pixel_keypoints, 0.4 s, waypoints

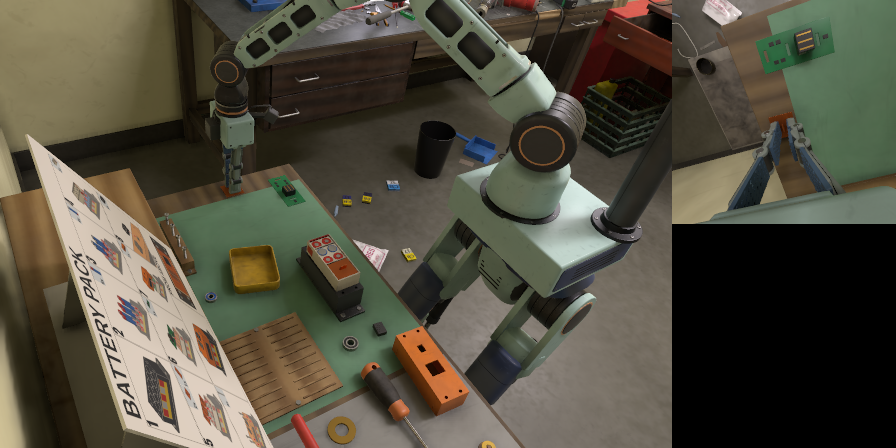R -229 -94 1219, -11 74 66, 49 62 -61, 13. Base. Camera 795, 11 -74 -67

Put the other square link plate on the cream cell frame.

R396367500395431497398439503 B500500500
